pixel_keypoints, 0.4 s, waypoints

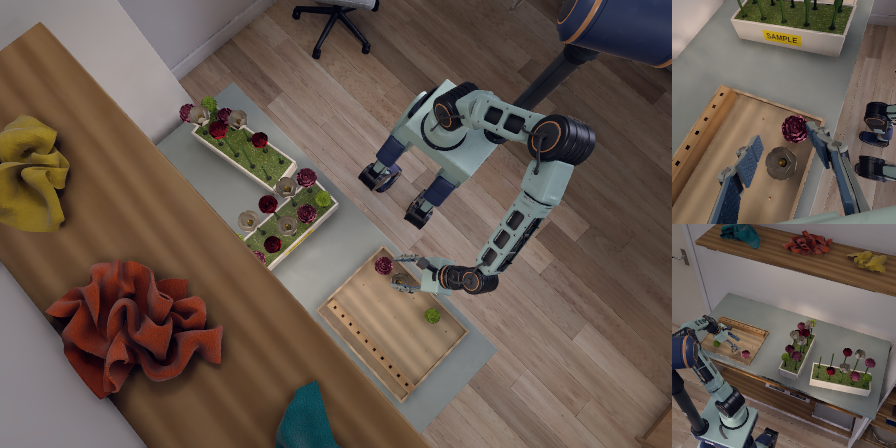R 192 148 1117, -55 4 83, 18 -97 17, 69. Base. Camera 1260, 0 -18 -98

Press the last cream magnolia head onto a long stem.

R610590527577608523579566523 B500500500
